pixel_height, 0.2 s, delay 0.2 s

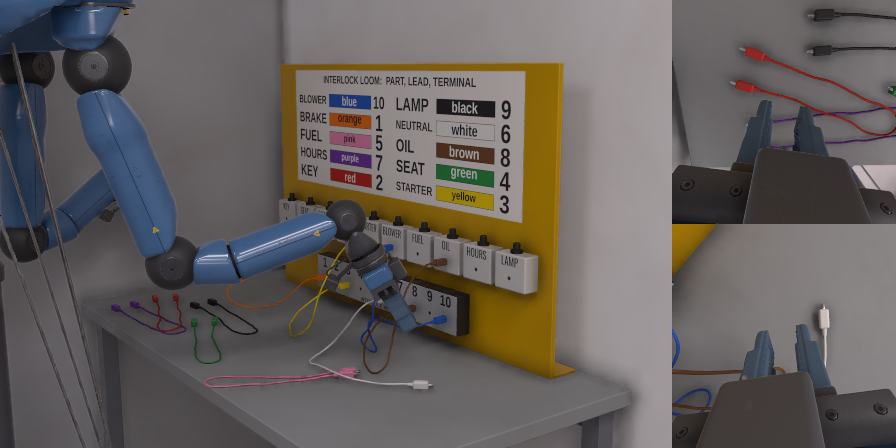R 124 485 1608, 50 87 -1, -4 1 -100, 24. L -444 461 2130, 23 97 10, 41 0 -91, 24. Base. Camera 596, 0 18 98, 100 2 0

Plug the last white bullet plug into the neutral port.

R420355062500512505500 L155252135 B500500500
